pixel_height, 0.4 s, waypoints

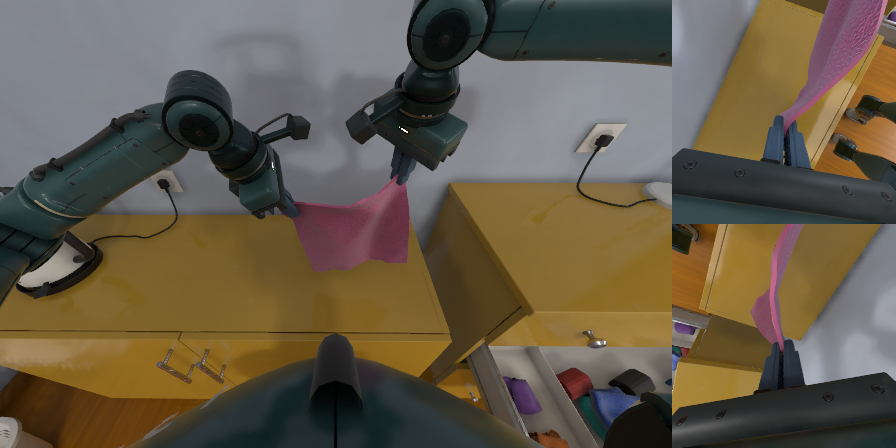R 108 198 333, 6 94 33, -66 -22 72, 3. L -81 263 322, 30 90 32, 24 26 -94, 4. Base. Head 0 43. Camera 798, 0 68 73, 100 0 0

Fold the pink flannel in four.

R399183585497531513497 L286204545498506516502 B500500500 E500500
